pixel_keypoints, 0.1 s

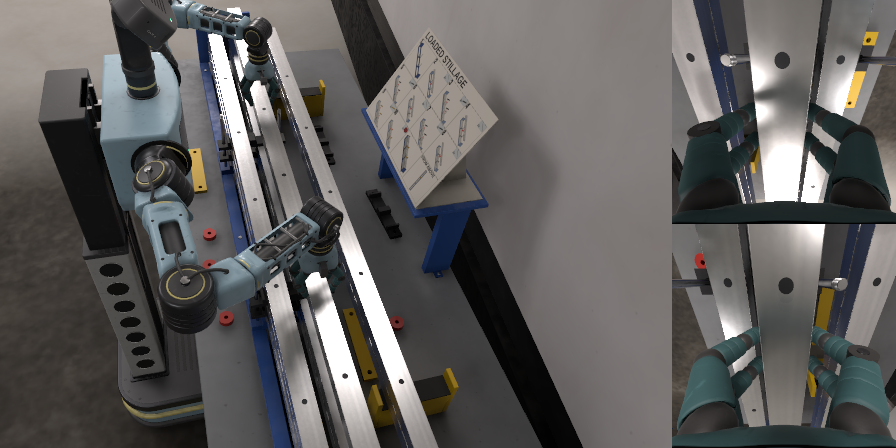R -46 136 1240, -8 67 74, 96 -15 24, 43, tips 19 -28 131, 19 32 131, -19 31 131, -19 -28 131. L -239 -394 1703, -8 67 74, -96 15 -24, 43, tips 19 28 130, 19 -32 131, -19 -32 131, -19 27 131. Base. Camera 1265, 8 -67 -74

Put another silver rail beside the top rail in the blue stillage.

R481557530468608529487602526t500525491i500461483m500461483r500536484 L422281521416331521431329519t500475491i500539485m500539484r500463483 B500500500
